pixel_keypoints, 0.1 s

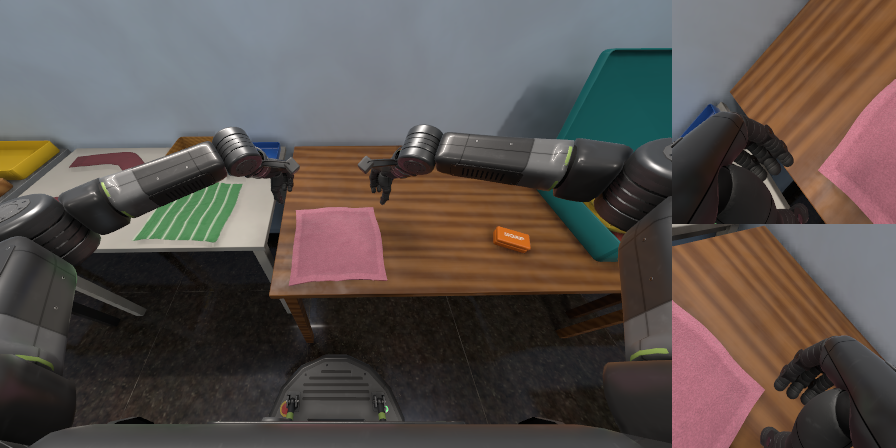R 123 -84 636, 1 66 75, -24 -73 64, 36, tips 15 21 124, 21 72 126, 4 73 126, -12 73 122, -27 75 109. L -149 -88 644, 0 64 77, -25 74 -62, 37, tips 15 -21 124, 21 -72 125, 4 -73 125, -13 -73 122, -28 -76 110. Base. Head 0 48. Camera 588, 0 -62 -79

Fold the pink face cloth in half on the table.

R544402549542465537534444544t500500500i500500500m500499500r500500500l500499500 L446403540450465532456446532t500500500i500500500m500500500r500500500l500499500 B500500500
